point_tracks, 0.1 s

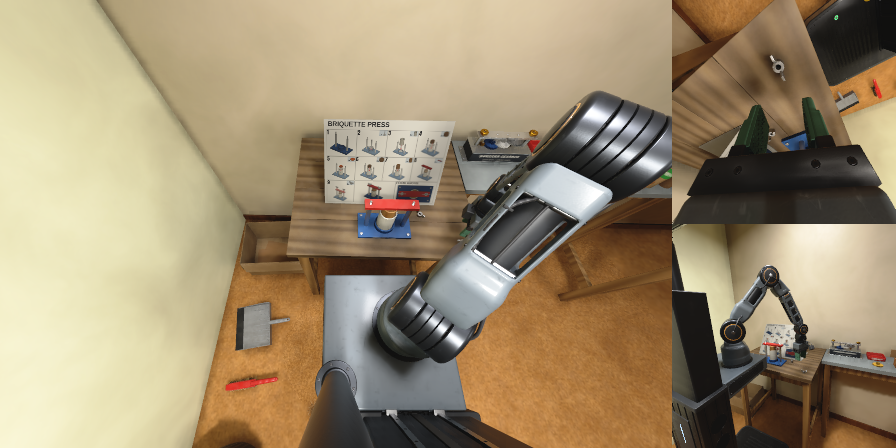R 421 11 747, 0 47 88, -39 81 -44, 44. Base. Head 0 62. Camera 1593, 0 -47 -88
0: (489.7, 206.4, 0.642)
1: (469.0, 218.6, 0.761)
2: (466.2, 235.0, 0.734)
base: (0.000, 0.000, 0.000)
head: (0.000, 1.080)

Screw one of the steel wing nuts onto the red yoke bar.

0: (492.0, 212.9, 0.662)
1: (469.2, 223.3, 0.783)
2: (471.4, 240.6, 0.753)
head: (-0.001, 1.078)
